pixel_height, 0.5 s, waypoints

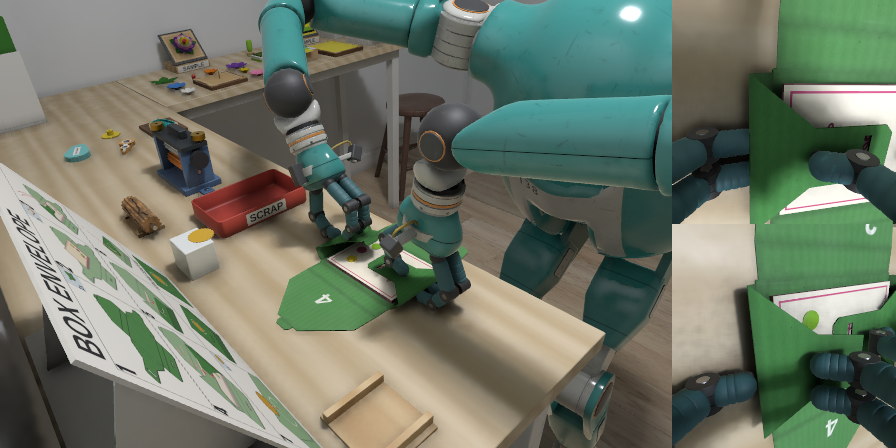R -13 414 625, 31 86 -40, 55 -51 -66, 33, tips 0 -26 129, 12 24 131, -12 24 131. L 77 432 522, -14 98 15, -62 -20 75, 31, tips 0 24 126, 12 -25 130, -12 -24 130. Base. Camera 436, -4 53 85, 100 7 0

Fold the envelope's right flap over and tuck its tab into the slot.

R351241020502500502499t500501500i500500500m500500500 L413288000500500499497t500500502i500504499m500502499 B499500500
